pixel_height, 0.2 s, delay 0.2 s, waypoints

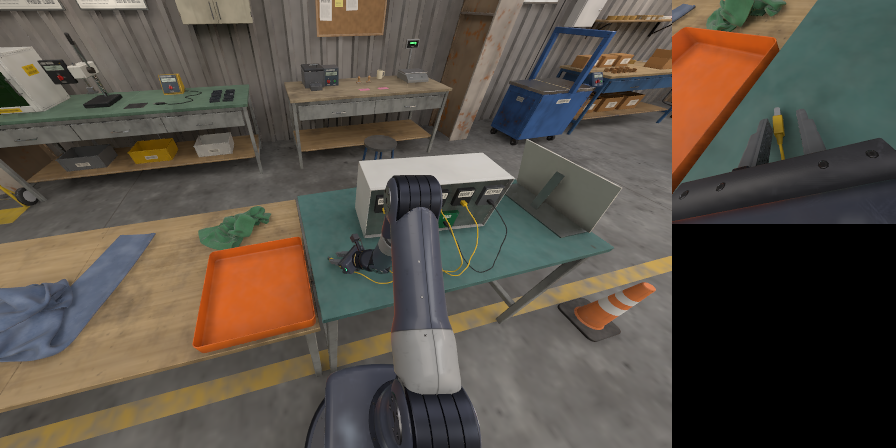R 0 733 544, -66 58 48, 59 -1 81, 33. Base. Head 0 45. Camera 760, 0 70 71, 100 0 0

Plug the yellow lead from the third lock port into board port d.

R336255031500500500500 B500501500 E505499
